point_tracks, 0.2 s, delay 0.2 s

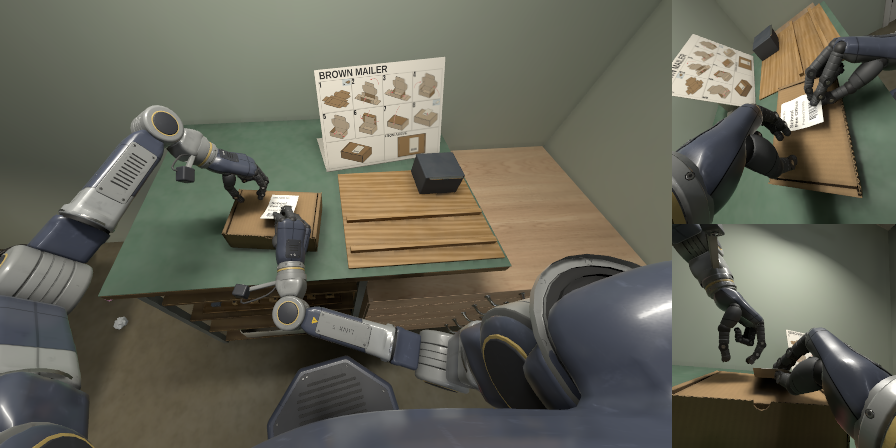R -142 -19 621, -36 -50 79, 30 -86 -41, 0, tips 15 38 124, 23 48 125, 6 53 124, -9 41 61, -21 40 55. L -222 -73 646, -1 61 79, -93 29 -23, 32, tips 15 -24 125, 24 -70 125, 6 -70 126, -10 -40 66, -21 -39 59. Base. Head -14 54. Camera 1419, 0 -58 -81
0: (288.0, 242.4, 0.526)
1: (277.1, 219.0, 0.625)
2: (278.8, 212.0, 0.617)
3: (0.015, 0.038, 0.124)
4: (0.023, 0.048, 0.125)
5: (0.006, 0.053, 0.124)
6: (-0.009, 0.041, 0.061)
7: (-0.021, 0.040, 0.055)
10: (234.8, 156.9, 0.550)
11: (239.0, 197.5, 0.640)
12: (259.1, 192.2, 0.652)
13: (0.015, -0.024, 0.125)
14: (0.024, -0.070, 0.125)
15: (0.006, -0.070, 0.126)
16: (-0.010, -0.040, 0.066)
17: (-0.021, -0.039, 0.059)
base: (0.000, 0.000, 0.000)
head: (-0.251, 0.950)

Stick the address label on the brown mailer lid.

0: (288.1, 242.3, 0.526)
1: (277.3, 218.9, 0.625)
2: (278.9, 211.9, 0.617)
3: (0.015, 0.041, 0.123)
4: (0.023, 0.049, 0.125)
6: (-0.010, 0.041, 0.061)
7: (-0.021, 0.041, 0.055)
10: (266.0, 160.8, 0.570)
11: (265.9, 199.5, 0.660)
12: (284.9, 194.4, 0.672)
13: (0.015, -0.023, 0.124)
head: (-0.248, 0.949)
